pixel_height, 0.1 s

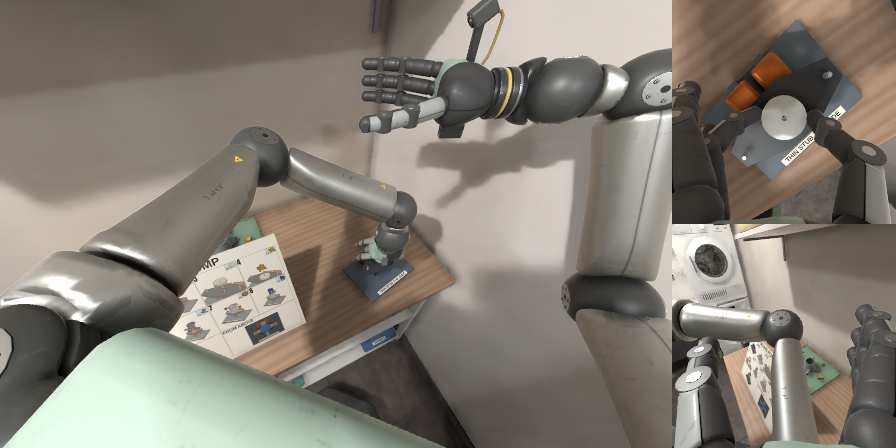R 50 137 346, -99 7 9, 9 2 100, 126, tips 0 -75 145, 23 74 147, 0 74 147, -23 74 147. L 145 647 422, 7 93 36, 98 0 -19, 42, tips 0 31 145, 23 -82 144, 0 -29 147, -23 -77 145. Base. Camera 740, 0 76 65, 100 0 0

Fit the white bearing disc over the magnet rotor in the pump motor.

R371098603500500500500 L381253102500500500505t500504500i500500500m500497500r500499500 B500500500
